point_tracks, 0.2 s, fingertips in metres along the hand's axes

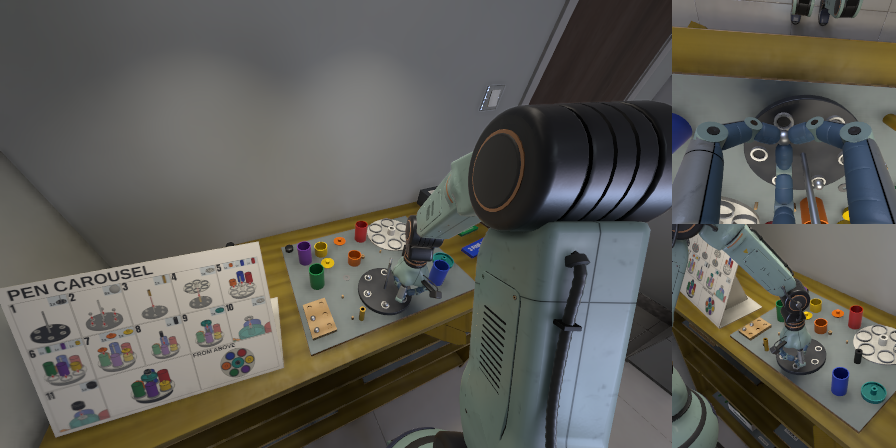R 208 214 686, 0 78 62, -100 -6 7, 10, tips 0 -13 132, 12 7 132, -11 6 132. Base. Camera 649, 0 -78 -62
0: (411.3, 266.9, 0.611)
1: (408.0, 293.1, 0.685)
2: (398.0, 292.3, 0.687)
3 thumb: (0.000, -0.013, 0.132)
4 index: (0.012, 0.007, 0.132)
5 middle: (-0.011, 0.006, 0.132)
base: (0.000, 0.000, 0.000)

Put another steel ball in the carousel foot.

0: (410.5, 269.4, 0.619)
1: (405.6, 294.9, 0.693)
2: (399.1, 294.4, 0.694)
3 thumb: (0.000, -0.005, 0.126)
4 index: (0.000, 0.000, 0.123)
5 middle: (0.000, 0.000, 0.123)
